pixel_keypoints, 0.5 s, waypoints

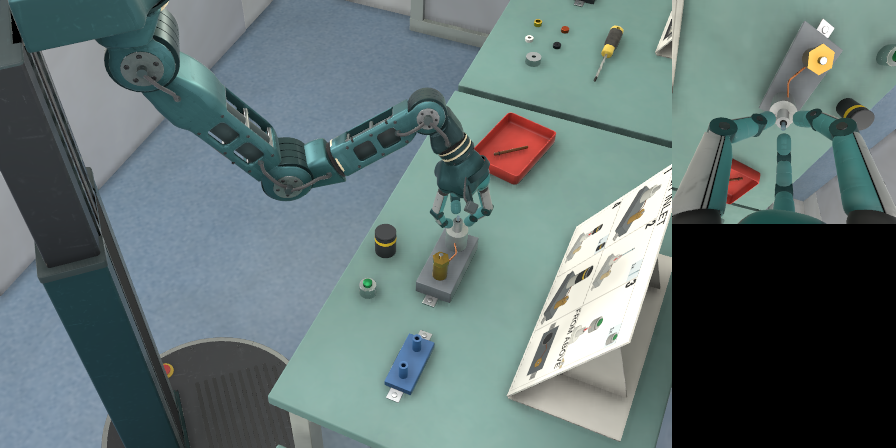R 227 -15 1557, 4 66 75, -90 -30 32, 25, tips 0 -20 152, 18 11 152, -18 10 152. Base. Camera 1272, -5 -66 -75

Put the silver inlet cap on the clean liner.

R628350445t500499500i500499500m500500500 B500500500
